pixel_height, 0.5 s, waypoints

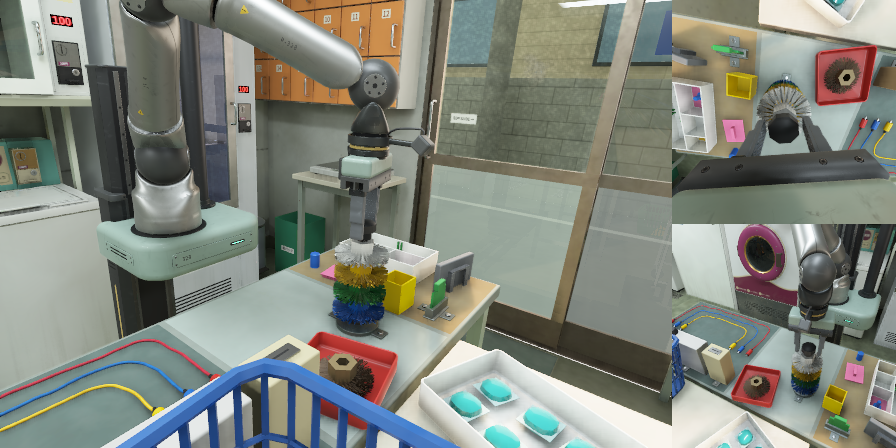R 55 210 634, -1 100 0, -42 0 -91, 52. Camera 399, 1 31 95, 100 -4 0

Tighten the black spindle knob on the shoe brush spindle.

R363226188501501500479
